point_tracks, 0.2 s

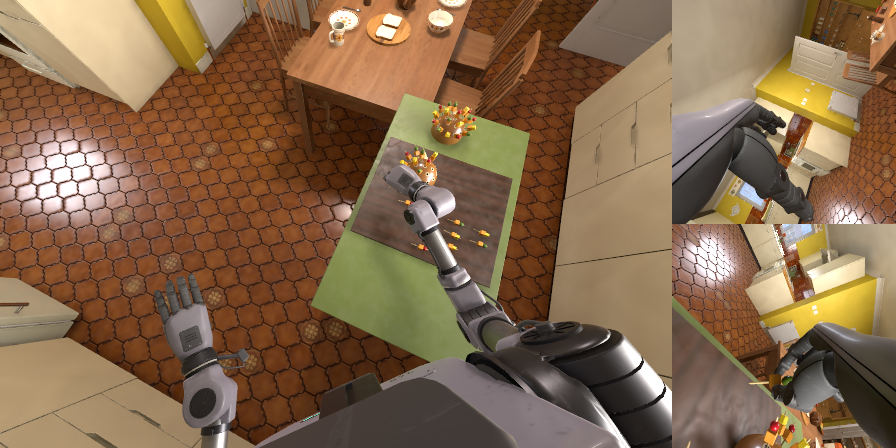R 204 -160 804, 9 -29 95, -82 -56 -10, 3, tips 15 34 124, 21 58 125, 5 45 62, -12 43 56, -28 40 51. L -355 186 549, -63 -27 73, -1 94 34, 96, tips 15 12 123, 26 -105 124, 5 -106 125, -16 -106 122, -40 -102 103. Base. Camera 840, 0 -31 -95
0: (397.8, 182.6, 0.690)
1: (394.2, 180.3, 0.805)
2: (389.2, 176.7, 0.803)
3: (0.015, 0.034, 0.124)
4: (0.021, 0.058, 0.125)
5: (0.005, 0.045, 0.062)
6: (-0.012, 0.043, 0.056)
7: (-0.028, 0.040, 0.051)
10: (199.5, 329.0, 0.462)
11: (195.1, 317.7, 0.569)
12: (185.0, 278.7, 0.529)
13: (0.015, 0.012, 0.123)
14: (0.026, -0.105, 0.124)
15: (0.005, -0.106, 0.125)
16: (-0.016, -0.106, 0.122)
17: (-0.040, -0.102, 0.103)
base: (0.000, 0.000, 0.000)

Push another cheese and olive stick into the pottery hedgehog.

0: (398.1, 185.2, 0.693)
1: (395.0, 179.5, 0.805)
2: (390.1, 177.1, 0.804)
3: (0.016, 0.045, 0.121)
4: (0.020, 0.047, 0.121)
5: (0.005, 0.044, 0.063)
10: (199.5, 329.0, 0.462)
11: (195.1, 317.7, 0.569)
12: (185.0, 278.6, 0.529)
